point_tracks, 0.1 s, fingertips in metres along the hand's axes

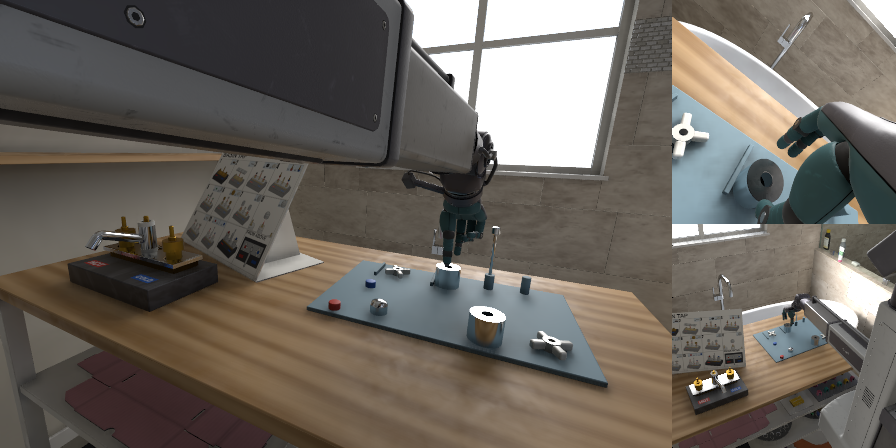R 229 59 658, -3 97 22, 47 -18 86, 58, tips 15 11 122, 24 84 123, 6 84 123, -8 31 78, -18 33 70. Base. Camera 273, 3 -97 -22
0: (455.3, 193.1, 0.631)
1: (445.1, 257.5, 0.624)
2: (451.6, 247.5, 0.691)
3 thumb: (0.015, 0.011, 0.122)
4 index: (0.024, 0.084, 0.123)
5 middle: (0.006, 0.084, 0.123)
6 ring: (-0.008, 0.031, 0.078)
7 little: (-0.018, 0.033, 0.070)
base: (0.000, 0.000, 0.000)

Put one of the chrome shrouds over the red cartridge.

0: (455.0, 197.2, 0.633)
1: (444.8, 261.5, 0.626)
2: (451.3, 251.0, 0.693)
5 middle: (0.006, 0.085, 0.123)
